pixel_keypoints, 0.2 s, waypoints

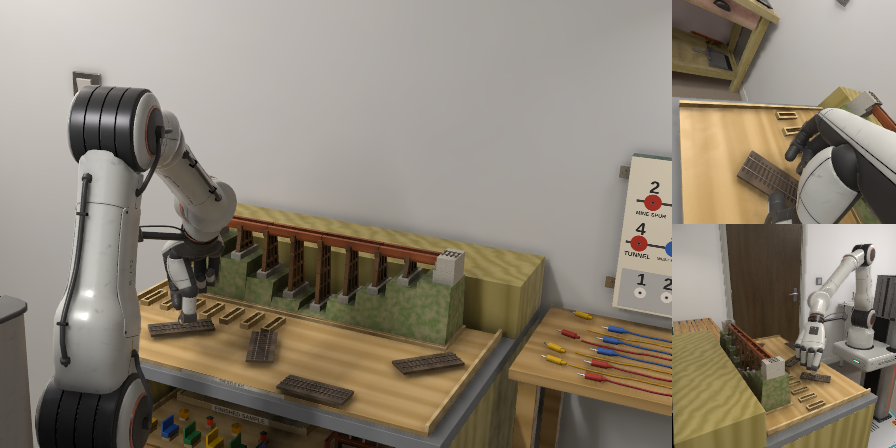R -288 169 1729, -3 95 30, -31 -30 90, 32, tips 23 29 161, 22 104 162, 9 62 106, -14 57 94, -31 55 85. Base. Camera 1597, 3 -95 -30

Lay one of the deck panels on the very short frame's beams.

R345549501348646503343631500t500500500m500500499r500499499l501501500 B500500500
